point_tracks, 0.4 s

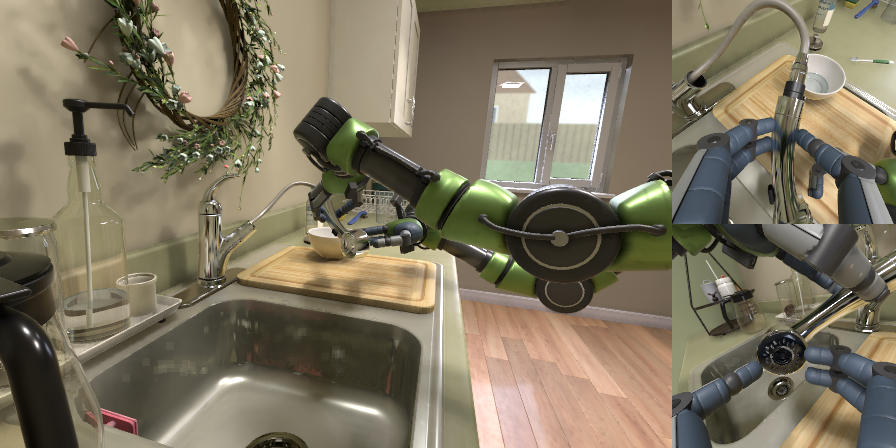R 56 40 690, -81 20 -55, -56 0 83, 40, tips 0 -29 130, 12 27 130, -12 28 131. L -12 -24 737, -27 56 78, 94 -4 35, 20, tips 0 20 145, 12 -17 145, -12 -18 145. Camera 468, 4 -98 -18
0: (404.9, 230.5, 0.755)
1: (372.6, 243.8, 0.665)
2: (354.0, 242.3, 0.714)
3: (0.000, -0.029, 0.130)
4: (0.012, 0.027, 0.130)
5: (-0.012, 0.028, 0.131)
10: (345.9, 174.2, 0.642)
11: (338.1, 211.5, 0.744)
12: (320.4, 211.9, 0.730)
13: (0.000, 0.020, 0.145)
14: (0.012, -0.017, 0.145)
15: (-0.012, -0.018, 0.145)

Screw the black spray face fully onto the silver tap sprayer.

0: (404.6, 229.9, 0.758)
1: (372.1, 253.5, 0.676)
2: (355.1, 232.3, 0.706)
3: (0.000, -0.030, 0.130)
4: (0.012, 0.028, 0.131)
10: (346.0, 173.8, 0.642)
11: (335.0, 211.2, 0.740)
12: (323.8, 211.5, 0.731)
13: (0.000, -0.009, 0.131)
14: (0.012, 0.008, 0.134)
15: (-0.012, 0.009, 0.131)
